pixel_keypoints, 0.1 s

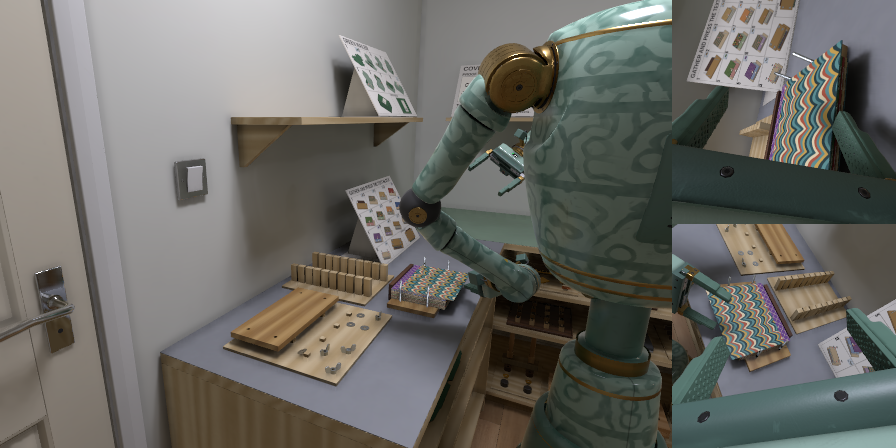R 453 -135 1217, -81 56 -17, -57 -68 47, 110. L 361 122 1128, -28 -6 96, 23 96 13, 98. Base. Camera 507, 0 -97 -25

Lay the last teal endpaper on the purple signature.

R678400500 L648574508625592507617533507 B500500500
